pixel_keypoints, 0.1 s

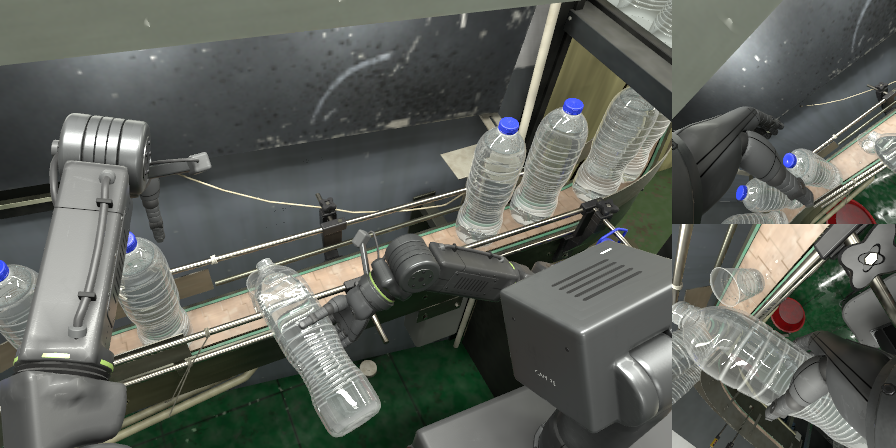R -51 167 895, -89 35 -29, -4 58 82, 75, tips 5 2 105, 20 90 104, 4 88 105, -10 89 102, -24 89 85. L -230 -24 706, 0 64 77, 37 72 -59, 81, tips 13 10 103, 18 -89 104, 3 -90 105, -11 -90 102, -24 -88 86. Camera 1842, 0 -64 -77

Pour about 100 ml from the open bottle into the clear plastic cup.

R533611498467638506467671492t509537497i497476504m499482499r499493502l500500500 L288361499323514499309430499
